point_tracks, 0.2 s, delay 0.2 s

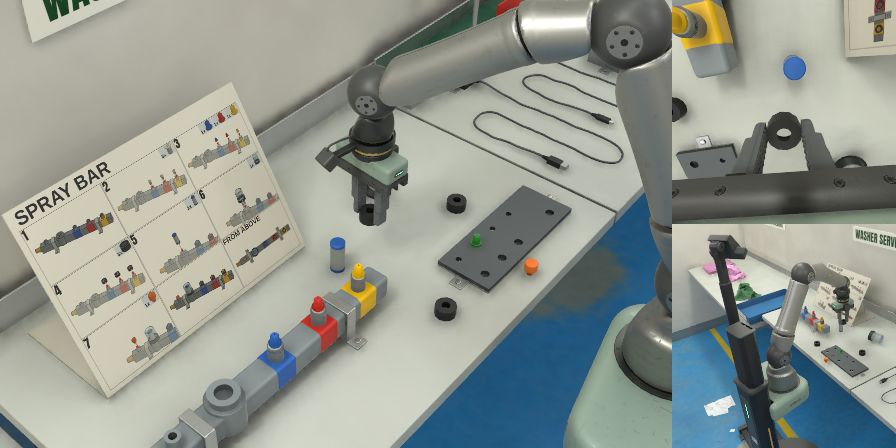R 54 -22 1443, 0 75 66, -70 -48 53, 34. Base. Camera 1047, 0 -75 -67
0: (370.9, 149.0, 1.364)
1: (381.1, 217.3, 1.429)
2: (356.8, 201.6, 1.458)
base: (0.000, 0.000, 0.000)

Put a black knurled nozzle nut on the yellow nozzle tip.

0: (367.9, 155.7, 1.322)
1: (380.9, 217.5, 1.402)
2: (351.3, 217.5, 1.402)
